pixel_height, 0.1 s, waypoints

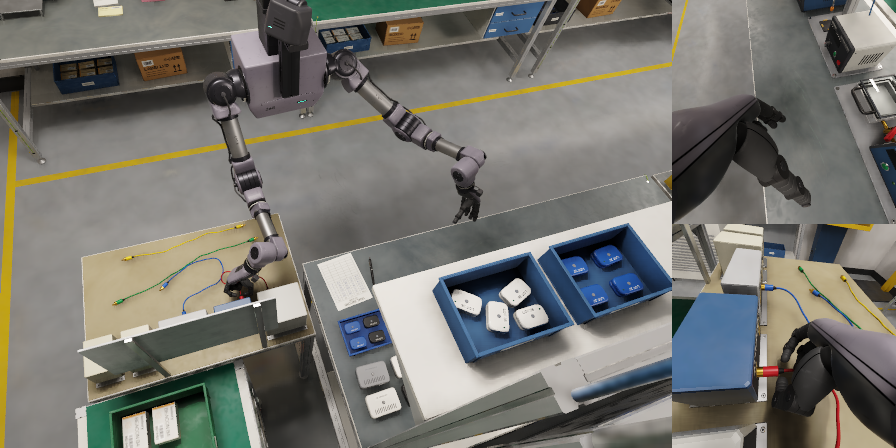R -217 1520 591, 12 90 -42, -98 17 9, 11, tips 15 28 109, 22 64 110, 5 43 74, -11 40 66, -27 38 60. L 610 1336 857, -16 83 -53, -80 -43 -43, 96, tips 15 12 123, 26 -106 124, 5 -106 125, -16 -106 122, -40 -102 103. Base. Camera 1561, 8 85 52, 100 -9 0

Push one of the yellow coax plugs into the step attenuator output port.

R239294044500500500501t500501500i500500500m500500500r500500500l500500500 L463218226t500500500i500500500m500500500r500500500l500500500 B500500500
